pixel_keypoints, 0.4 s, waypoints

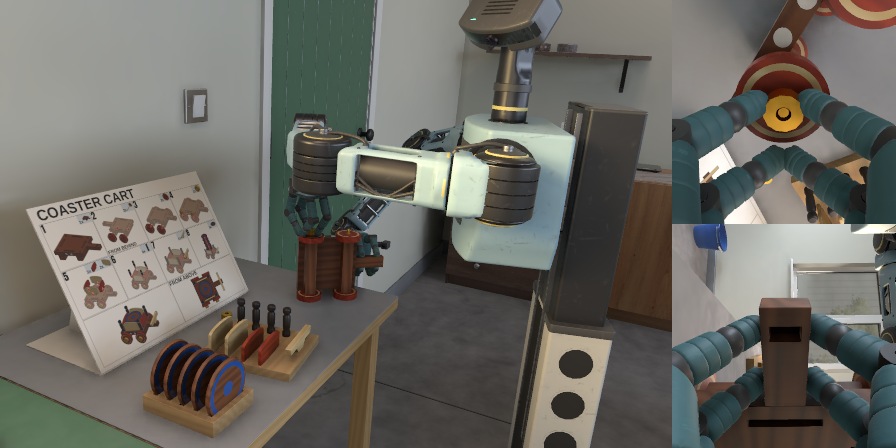R 76 87 1324, 21 29 -93, 5 -96 -28, 19, tips 18 -17 130, 19 18 130, -19 18 131, -19 -17 130. L -64 13 1234, -5 95 29, 71 24 -66, 14, tips 20 15 130, 19 -16 130, -19 -5 127, -19 6 127. Base. Camera 533, 5 -96 -28

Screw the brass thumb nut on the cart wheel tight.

R519529501530561499531547503t500525487i500460474m500460474r500539474 L471427499472508502466505495t500498500i500504499m500501499r500498499 B500500500
